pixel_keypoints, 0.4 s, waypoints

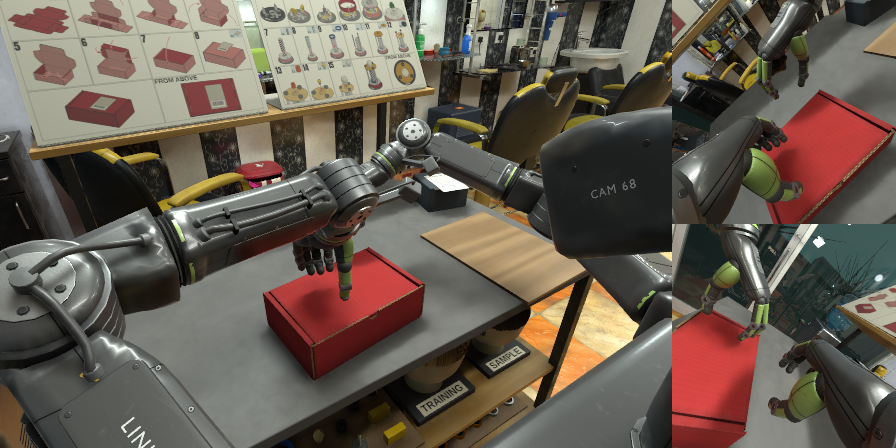R 10 6 760, -28 90 33, -88 -11 -46, 48, tips 15 18 125, 24 82 126, 6 80 125, -10 40 66, -22 39 60. L -2 89 632, 7 88 47, 38 41 -83, 64, tips 15 -7 124, 21 -86 125, 4 -86 125, -13 -87 122, -27 -89 109. Base. Camera 1366, -3 -87 -49

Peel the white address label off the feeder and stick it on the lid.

R561413505546497508524487534t500508500i500485500m500488500r500500500l500500500 L468483485478602499474553500t500500500i500500500m500500500r500500500l500501500 B500500500
